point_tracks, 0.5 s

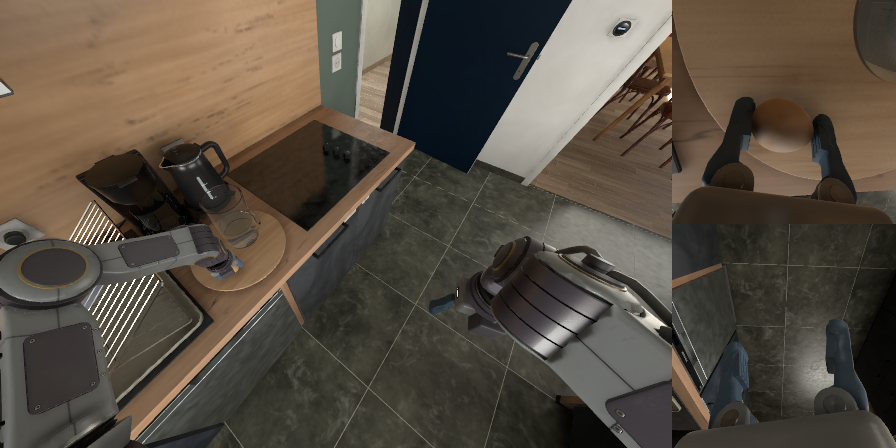R 215 158 385, 0 59 80, 93 29 -21, 72. L -332 140 698, -15 42 90, 80 -48 36, 51. Base. Camera 683, 0 -59 -80
0: (501.8, 290.2, 0.289)
1: (432.6, 305.0, 0.395)
2: (488.9, 325.3, 0.375)
10: (215.7, 257.1, 0.590)
11: (239.1, 261.7, 0.710)
12: (217.0, 274.4, 0.685)
base: (0.000, 0.000, 0.000)

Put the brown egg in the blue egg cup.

10: (221.6, 260.4, 0.588)
11: (247.2, 266.5, 0.704)
12: (224.8, 273.1, 0.691)
